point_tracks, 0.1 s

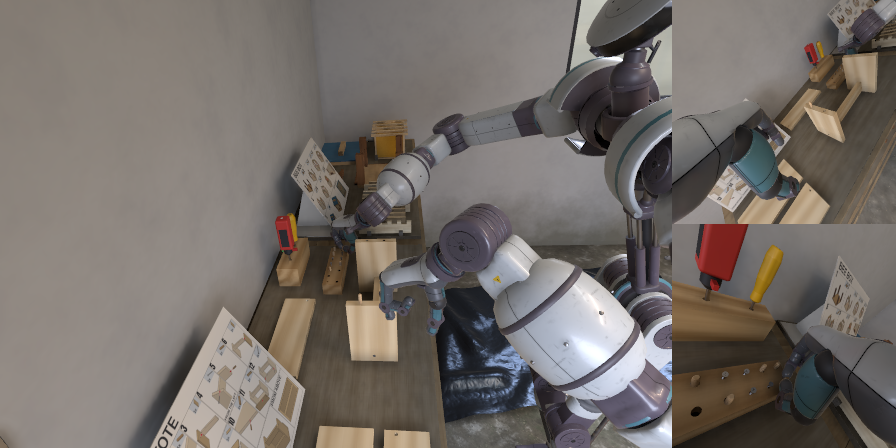R 28 88 1524, 0 81 59, -62 -47 63, 0, tips 24 45 132, 27 69 135, 9 55 81. L 139 178 815, 9 87 49, 83 20 -52, 41, tips 22 -16 154, 22 -100 155, 9 -54 93. Base. Camera 1704, -9 -87 -49
0: (343.5, 220.3, 1.453)
1: (344.8, 249.4, 1.518)
2: (341.2, 246.6, 1.530)
3: (0.024, 0.045, 0.132)
4: (0.027, 0.069, 0.135)
5: (0.009, 0.055, 0.081)
10: (408.4, 265.3, 0.757)
11: (424.3, 322.8, 0.800)
12: (394.5, 312.7, 0.831)
13: (0.022, -0.016, 0.154)
14: (0.022, -0.100, 0.155)
15: (0.009, -0.054, 0.093)
base: (0.000, 0.000, 0.000)

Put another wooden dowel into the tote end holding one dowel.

0: (343.2, 216.7, 1.446)
1: (344.5, 246.1, 1.511)
2: (340.9, 243.2, 1.523)
3: (0.025, 0.048, 0.131)
4: (0.028, 0.066, 0.133)
10: (408.6, 265.3, 0.756)
11: (424.5, 322.9, 0.799)
12: (394.6, 312.7, 0.831)
13: (0.022, -0.015, 0.154)
